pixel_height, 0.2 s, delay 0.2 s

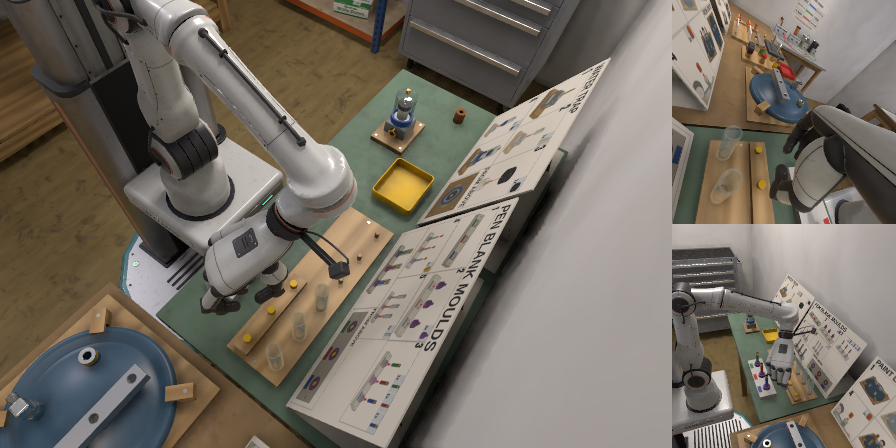R -113 734 280, -3 100 -7, -93 -5 -37, 11, tips 25 44 155, 25 90 157, 9 62 105, -14 57 94, -30 55 85. Camera 802, 5 85 52, 100 -6 0

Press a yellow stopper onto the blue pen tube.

R244331049506494503500t500500500i500500500m500500500r500500500l500500500
